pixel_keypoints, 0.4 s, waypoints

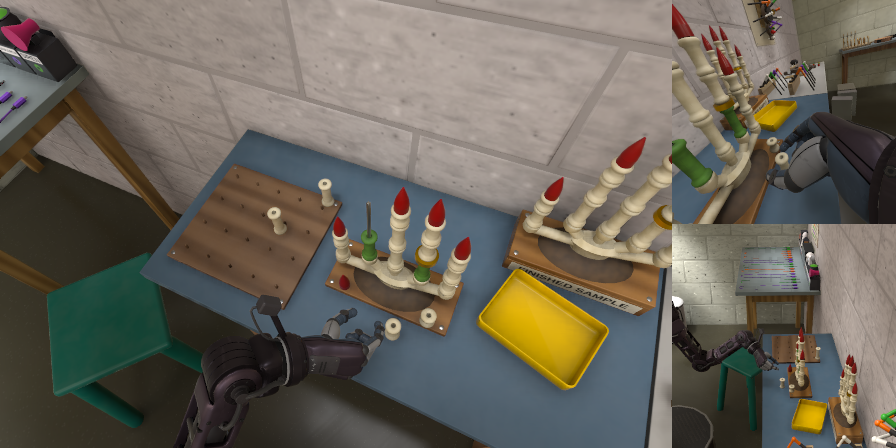R 41 141 597, 44 -34 83, 87 38 -31, 16, tips 13 19 104, 13 60 105, 5 36 62, -9 34 56, -18 33 50. Base. Camera 672, -8 -51 -86

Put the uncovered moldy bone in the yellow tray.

R471603533511545518528562517t500500500i500500500m500500499l500500500 B500500500
